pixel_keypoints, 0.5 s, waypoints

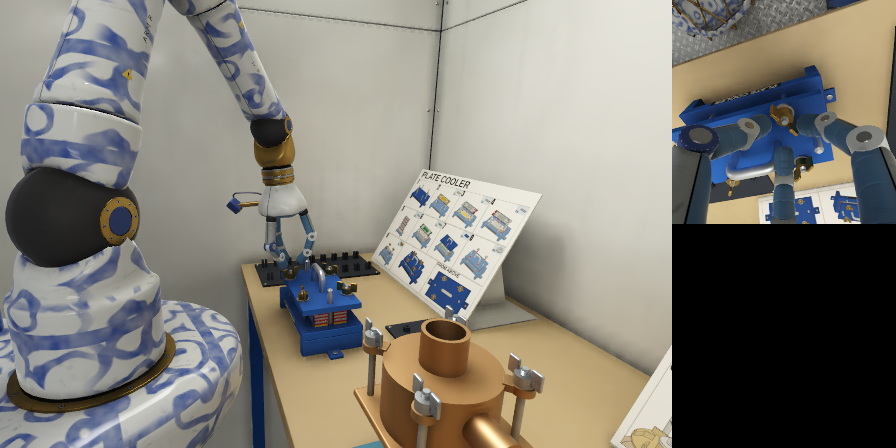R -92 66 761, 10 96 26, 47 -27 84, 26, tips 0 -21 146, 18 11 146, -18 10 147. Base. Camera 1232, 2 -97 -25

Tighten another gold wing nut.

R447479509450573506458560511i500500500m500500499 B500500500
